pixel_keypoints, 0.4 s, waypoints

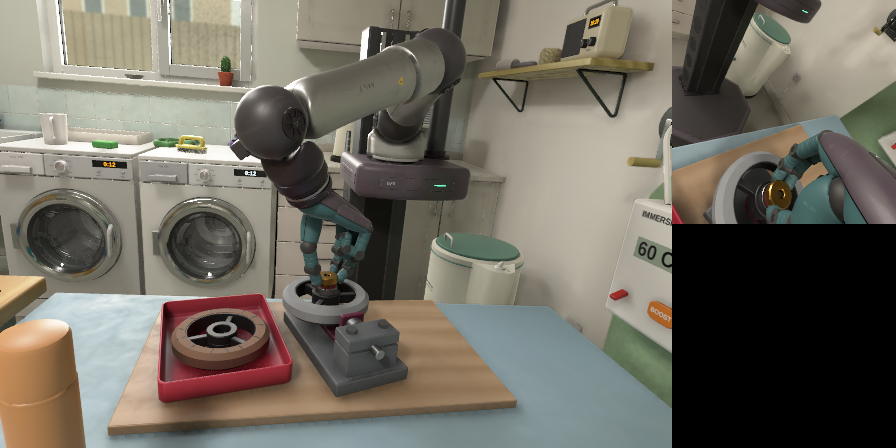R -12 71 593, -8 96 28, 73 -14 67, 21, tips 14 27 124, 23 64 125, 7 64 125, -10 42 56, -22 42 51. Camera 330, 7 -96 -28

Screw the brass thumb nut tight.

R496449500481573517499573483t503519494i499494498m500491496r500500500l501499501
